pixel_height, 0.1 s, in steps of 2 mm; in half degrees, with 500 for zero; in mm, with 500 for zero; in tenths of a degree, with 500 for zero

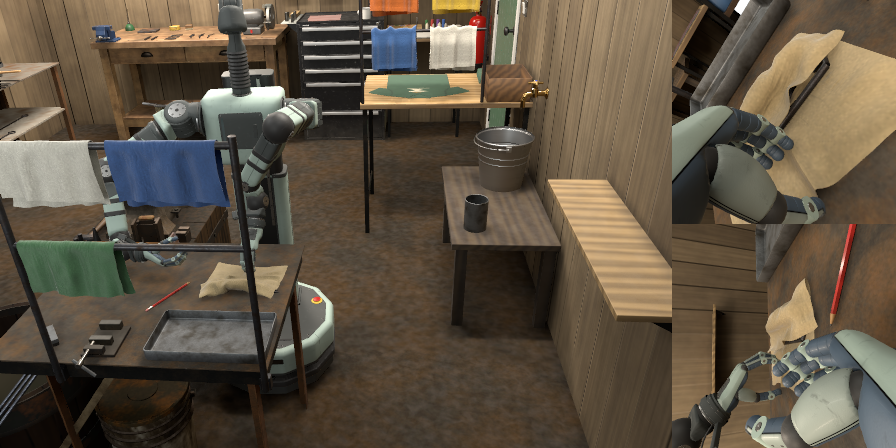R -539 911 1583, 87 -45 20, 46 60 -66, 39, tips 13 14 104, 18 65 105, 3 66 105, -11 66 102. L -317 979 1569, 0 100 -2, 21 2 98, 47, tips 12 -9 105, 18 -69 105, 3 -69 105, -10 -69 102. Base. Camera 1724, -2 47 88, 100 4 0

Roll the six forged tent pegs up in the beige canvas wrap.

R177245406500500500501t500500500i500499500m500500500r500500500 L249265368500500500499t500500500i500499500m500500500r500500500 B500500500
